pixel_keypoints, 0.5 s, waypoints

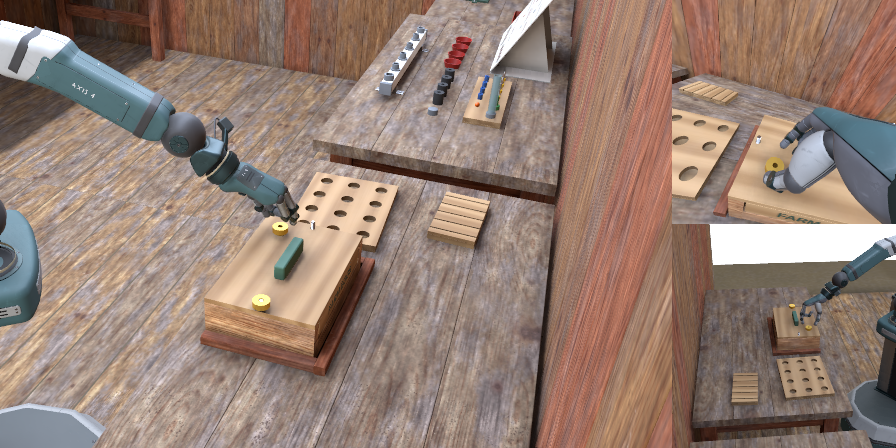R -105 -15 1379, 23 57 79, 87 25 -43, 26, tips 15 18 124, 15 75 126, 6 43 74. Base. Camera 858, 6 -84 -54

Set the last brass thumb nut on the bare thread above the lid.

R435410509434482497454487504t500501500i500501500m500500500 B500500500
